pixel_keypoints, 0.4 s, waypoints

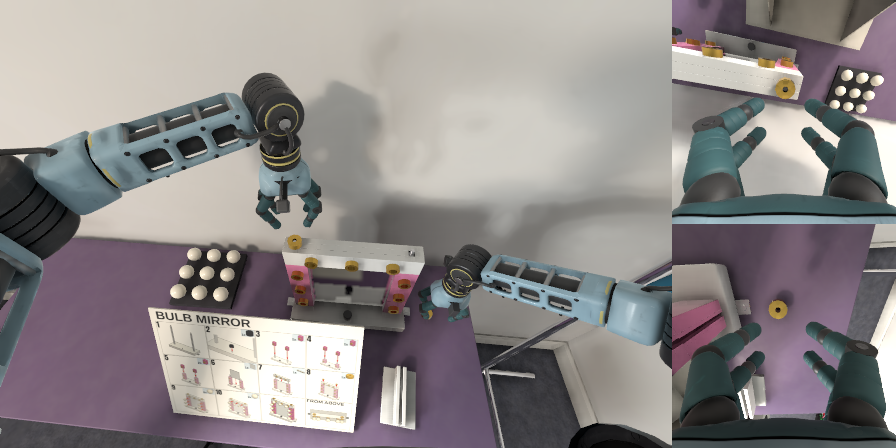R 263 221 740, 0 62 78, 99 10 -8, 46, tips 18 -31 131, 19 31 131, -19 31 131, -19 -31 131. L -84 -18 554, 0 62 79, -100 7 -6, 41, tips 18 29 131, 19 -28 131, -19 -29 131, -19 29 131. Base. Head -2 52. Camera 1547, 0 -61 -79

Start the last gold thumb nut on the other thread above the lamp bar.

R602614584580639573601642576t500500500i500500500m500500500r500500500 L446413499438486499472483500t500500500i500500500m500500500r500500500 B500500500
